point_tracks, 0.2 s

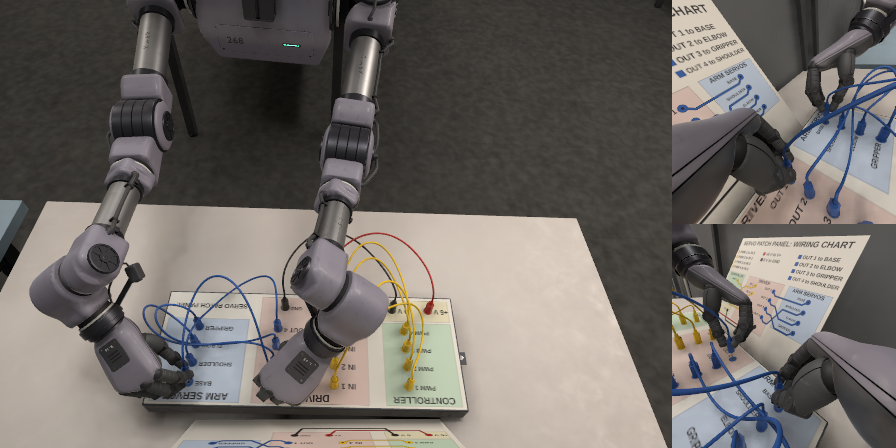R -250 240 747, 42 46 78, 42 67 -62, 5, tips 15 35 125, 21 55 126, 5 54 125, -11 49 122, -29 51 110. L -107 244 751, -33 38 87, 58 -64 50, 6, tips 14 -34 125, 21 -55 125, 5 -55 125, -11 -50 122, -29 -52 109. Base. Camera 839, 4 -61 -79
0: (123.9, 353.0, 0.653)
1: (179.8, 363.8, 0.755)
2: (183.1, 377.0, 0.739)
3: (0.015, 0.035, 0.125)
4: (0.021, 0.055, 0.126)
5: (0.005, 0.054, 0.125)
6: (-0.011, 0.049, 0.122)
7: (-0.029, 0.051, 0.110)
10: (286.6, 363.4, 0.647)
11: (274.5, 365.5, 0.757)
12: (264.2, 378.2, 0.744)
13: (0.014, -0.034, 0.125)
14: (0.021, -0.055, 0.125)
15: (0.005, -0.055, 0.125)
16: (-0.011, -0.050, 0.122)
17: (-0.029, -0.052, 0.109)
base: (0.000, 0.000, 0.000)

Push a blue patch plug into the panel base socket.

0: (125.7, 354.0, 0.656)
1: (181.2, 366.0, 0.756)
2: (183.9, 376.6, 0.744)
3: (0.021, 0.059, 0.115)
4: (0.019, 0.035, 0.116)
5: (0.005, 0.048, 0.122)
6: (-0.011, 0.050, 0.122)
10: (287.3, 365.0, 0.650)
11: (273.5, 367.7, 0.759)
12: (265.5, 377.5, 0.749)
13: (0.018, -0.050, 0.120)
14: (0.020, -0.043, 0.120)
15: (0.005, -0.049, 0.122)
16: (-0.012, -0.051, 0.122)
